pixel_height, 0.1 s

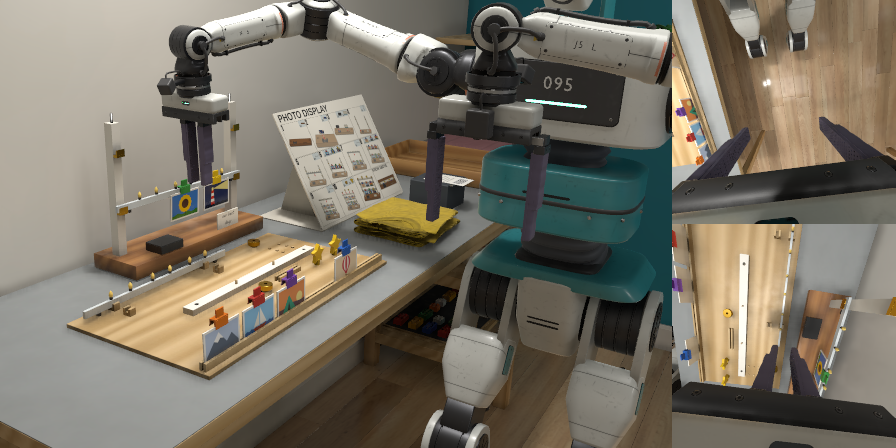R -255 379 1412, 3 100 6, -85 0 53, 23. L 208 311 973, 0 100 0, 85 0 -53, 128. Base. Camera 574, 1 31 95, 100 -3 0

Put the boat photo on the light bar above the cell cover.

R207187186495500502500 L478220262500500500500
